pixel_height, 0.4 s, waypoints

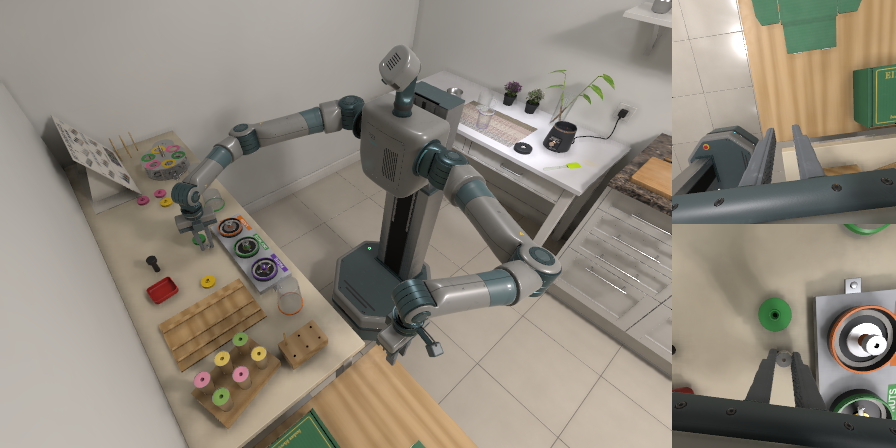R -487 1022 858, 0 100 0, 90 0 43, 23. L 155 872 371, 0 100 0, -77 0 -64, 27. Base. Camera 1048, 0 72 69, 100 0 0

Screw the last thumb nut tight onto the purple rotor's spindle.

R216242074499426500477 L395354176500500500500 B500500500
